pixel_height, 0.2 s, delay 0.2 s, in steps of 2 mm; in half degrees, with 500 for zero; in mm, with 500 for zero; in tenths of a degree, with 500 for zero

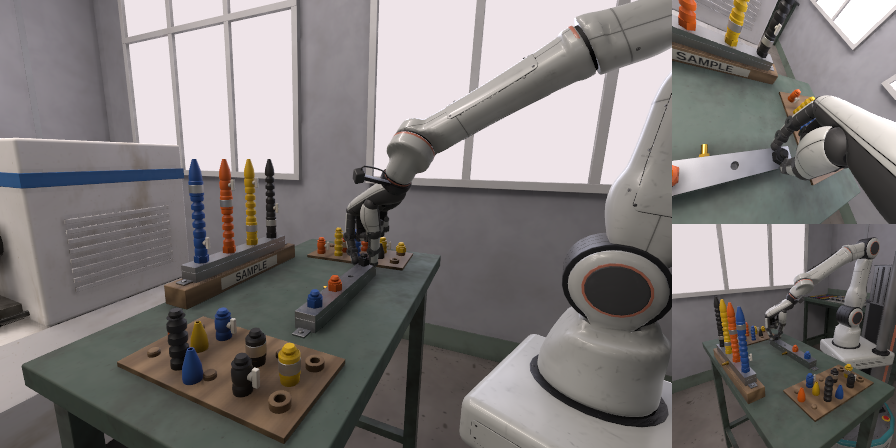R 69 234 753, 0 100 1, -45 -1 89, 0, tips 4 53 177, 37 80 178, 9 63 97, -14 59 87, -31 58 78. Base. Camera 1108, 0 20 98, 100 -1 0

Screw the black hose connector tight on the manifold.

R363256437500500500501t515507497i493493496m500500501r500499501l500500501 B500500500
